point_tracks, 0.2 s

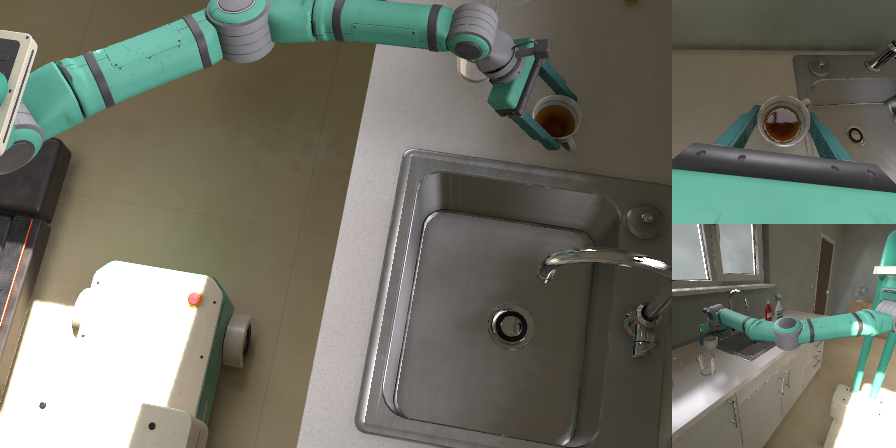R 401 -185 1715, 66 47 59, -38 88 -27, 87. Camera 2585, -7 -32 -94
0: (522.5, 82.9, 1.644)
1: (568.2, 94.5, 1.730)
2: (549.1, 145.6, 1.701)

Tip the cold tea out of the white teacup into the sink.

0: (512.1, 101.0, 1.627)
1: (559.0, 119.1, 1.708)
2: (535.8, 164.3, 1.684)
